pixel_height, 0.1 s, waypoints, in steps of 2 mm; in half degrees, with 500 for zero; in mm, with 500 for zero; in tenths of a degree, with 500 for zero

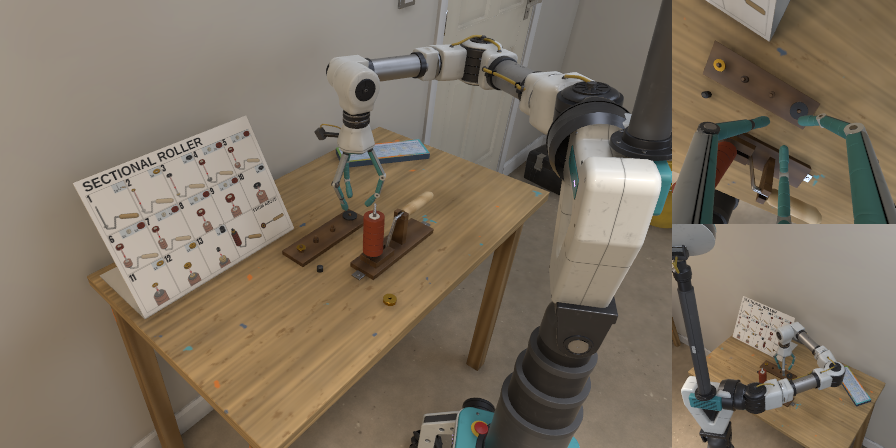R 50 683 1021, 1 100 -1, 67 0 74, 50, tips 0 -31 200, 27 16 199, -27 16 199. Base. Camera 1555, 0 59 80, 100 -1 0

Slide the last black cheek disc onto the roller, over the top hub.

R350202424501501502501t500500500i500500500m500500500 B500500500
